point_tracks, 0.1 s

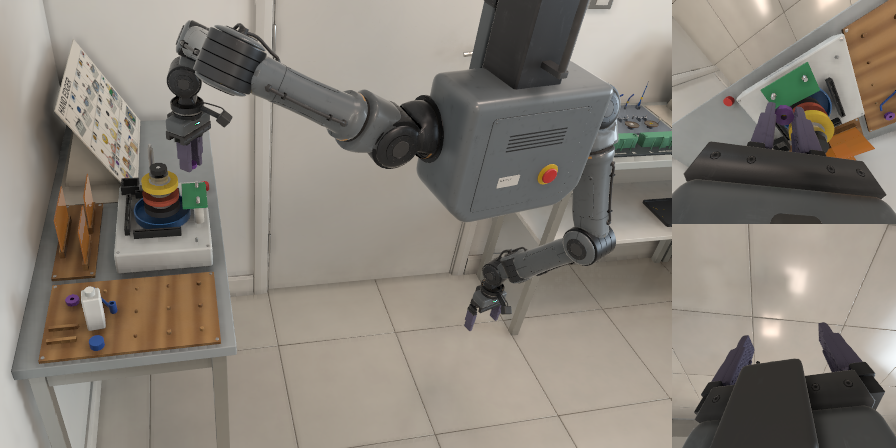R 457 302 1968, -8 79 61, 87 -24 43, 94. L -330 -141 1426, -9 79 60, -47 50 -73, 26. Base. Camera 1777, 8 -79 -61
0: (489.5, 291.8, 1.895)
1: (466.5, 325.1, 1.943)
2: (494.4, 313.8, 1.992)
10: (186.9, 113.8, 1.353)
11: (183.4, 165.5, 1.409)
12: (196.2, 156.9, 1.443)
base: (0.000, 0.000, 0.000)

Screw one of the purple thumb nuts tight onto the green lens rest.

0: (489.7, 291.8, 1.895)
1: (466.6, 325.0, 1.943)
2: (494.6, 313.8, 1.992)
10: (190.5, 119.8, 1.379)
11: (191.7, 168.0, 1.444)
12: (195.6, 163.6, 1.460)
